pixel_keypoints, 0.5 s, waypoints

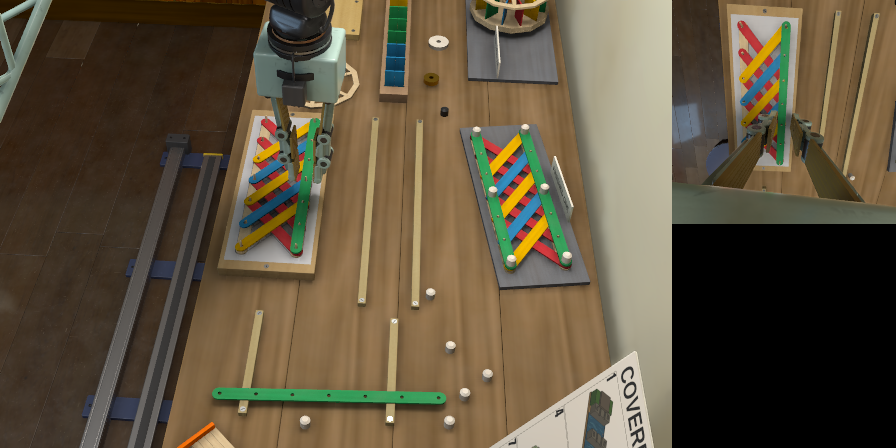R -48 -94 1447, 1 68 73, 99 12 -12, 28. Camera 1079, 0 -69 -73

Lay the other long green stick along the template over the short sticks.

R476426418466501429489526416
